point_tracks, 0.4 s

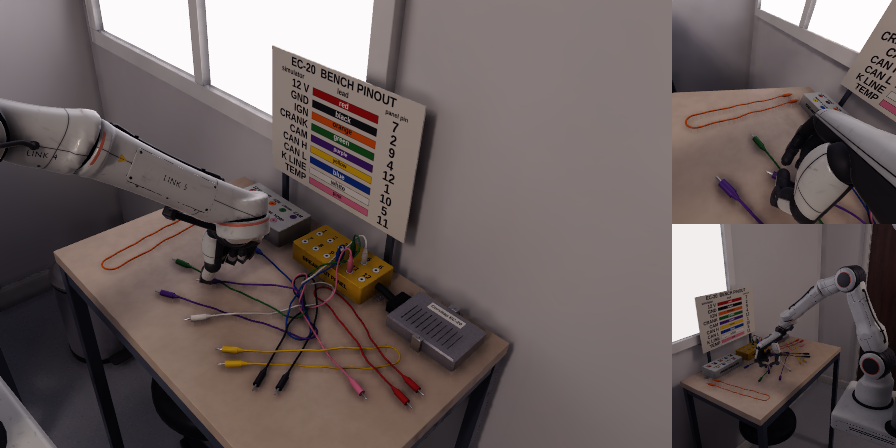R -264 98 1148, -37 76 53, 2 -56 83, 0, tips 25 52 153, 26 82 155, 9 62 104, -14 57 93, -30 55 83. Base. Camera 778, 6 -82 -57
0: (222.4, 226.4, 1.084)
1: (206.1, 273.6, 1.139)
2: (208.2, 267.5, 1.156)
3: (0.025, 0.052, 0.153)
4: (0.026, 0.082, 0.155)
5: (0.009, 0.062, 0.104)
6: (-0.014, 0.057, 0.093)
7: (-0.030, 0.055, 0.083)
base: (0.000, 0.000, 0.000)

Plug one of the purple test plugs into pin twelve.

0: (212.5, 236.6, 1.098)
1: (196.7, 282.9, 1.153)
2: (199.2, 276.3, 1.171)
3: (0.024, 0.050, 0.155)
4: (0.025, 0.083, 0.157)
5: (0.009, 0.062, 0.106)
6: (-0.014, 0.057, 0.094)
7: (-0.029, 0.056, 0.085)
